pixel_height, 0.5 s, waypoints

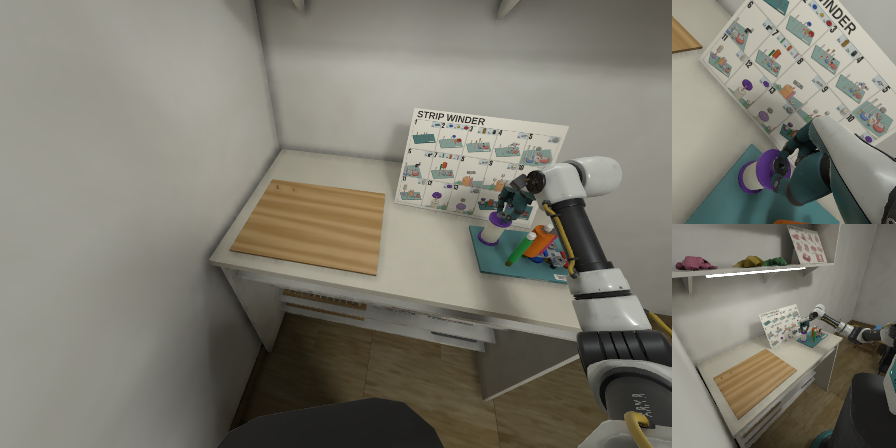R 450 484 499, 0 100 0, 1 0 100, 10, tips 13 29 124, 16 64 125, 7 44 69, -10 41 61, -21 40 56. Base. Head -8 43. Camera 598, 0 72 69, 100 0 0

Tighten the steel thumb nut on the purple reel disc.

R503213114500622500490t504516495i502484494m500500495r500501495l500501497 B500500500
